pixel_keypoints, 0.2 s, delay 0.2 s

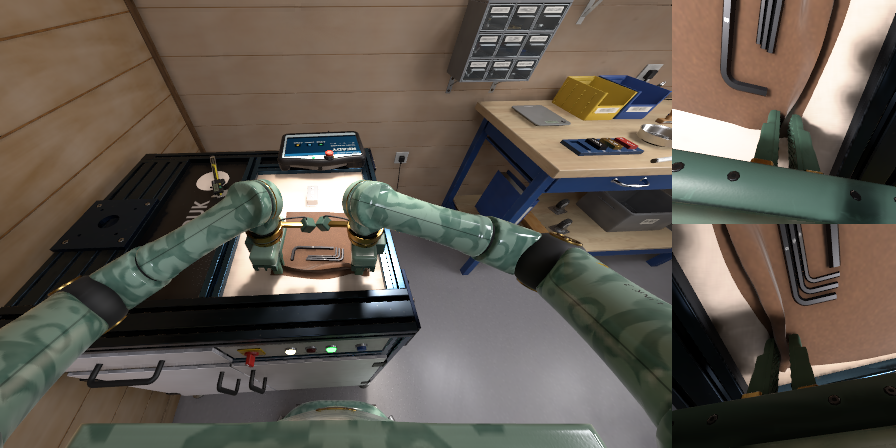R 55 103 541, -1 66 75, 3 -75 66, 13. L -139 102 542, 0 66 75, -3 75 -66, 11. Base. Head 0 49. Camera 1387, 0 -66 -75

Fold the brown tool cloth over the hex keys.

R526515508522568511521554502 L431515504442566511443555499 B500500500 E500500
